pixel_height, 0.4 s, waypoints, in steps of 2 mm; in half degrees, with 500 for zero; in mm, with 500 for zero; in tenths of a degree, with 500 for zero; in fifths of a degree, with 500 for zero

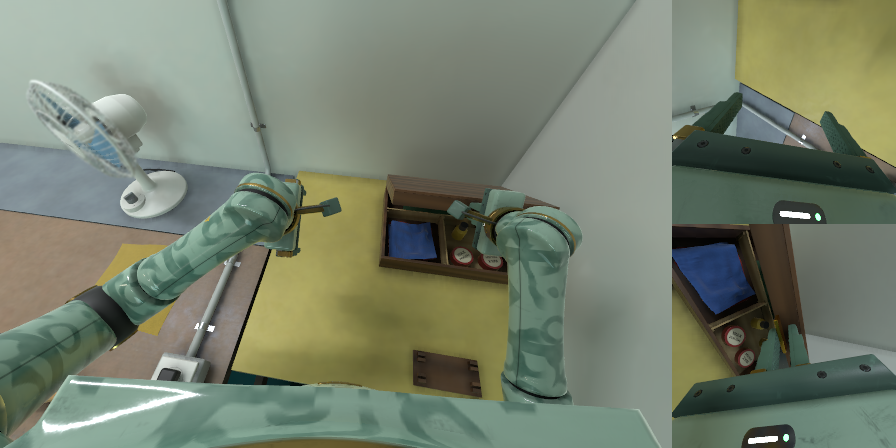R 293 439 345, 11 65 75, 9 -76 65, 14. L -80 443 325, 8 85 53, -9 53 -84, 110. Base. Head 3 54. Camera 1439, 0 81 58, 100 0 0

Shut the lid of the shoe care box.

R473216496501500500499 L297220498500500500499 B500500500 E501500
